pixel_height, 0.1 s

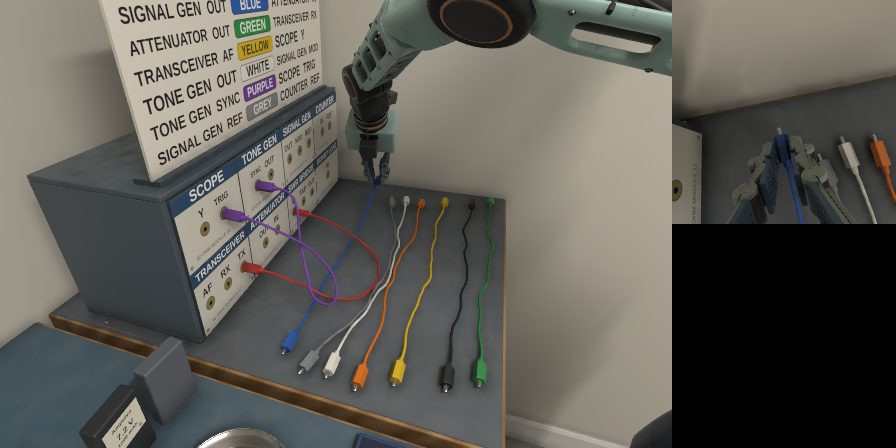R 85 379 845, 13 86 49, 96 1 -27, 14. Camera 440, -1 51 86, 100 3 0

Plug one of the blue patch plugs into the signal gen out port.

R377154112500474500486
